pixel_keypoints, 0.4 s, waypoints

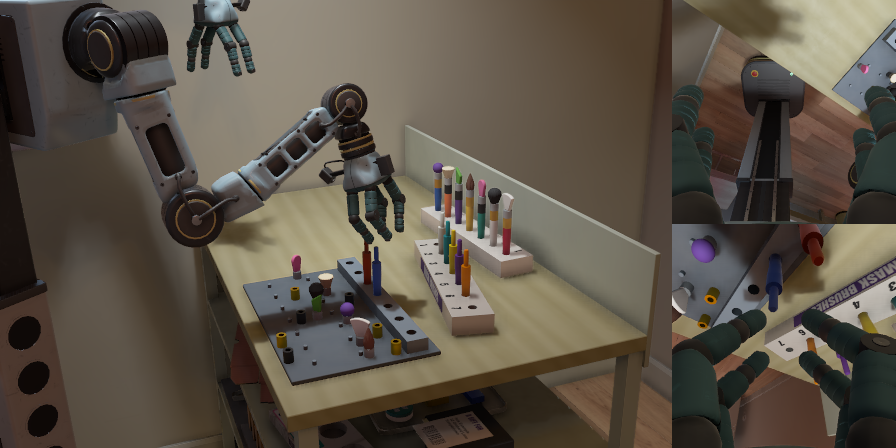R 80 10 1292, 31 94 17, 55 -32 77, 24, tips 19 -20 131, 19 20 131, -19 20 131, -19 -20 131. L -229 -313 1509, 4 94 35, 78 18 -60, 112, tips 19 66 131, 19 -66 131, -19 -66 131, -19 66 131. Base. Camera 610, -5 -94 -35

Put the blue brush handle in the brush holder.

R528456507541562509552550506t500499500i500500500m500500500r500500500 L378170500
